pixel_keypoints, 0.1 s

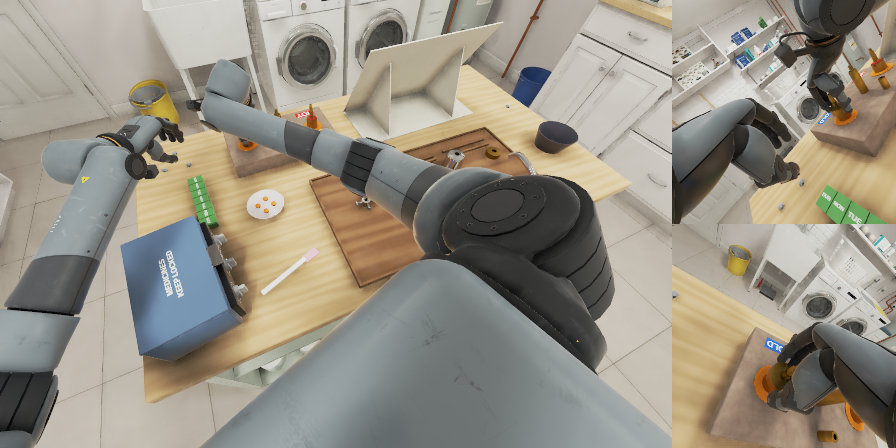R -260 -257 769, -2 58 82, -21 -80 56, 41, tips 16 17 124, 26 75 125, 6 75 125, -13 41 58. L -389 -183 649, 4 10 99, -8 99 -10, 32, tips 17 -23 124, 26 -71 125, 6 -71 124, -15 -71 121. Base. Head -40 57. Camera 589, 0 -55 -83

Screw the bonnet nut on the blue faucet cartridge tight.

R396302499414373501403354497t501500500i500501500m500500500r500500505 L300350500337402499340367501t500500500i500500500m500501500r500500500 B500500500
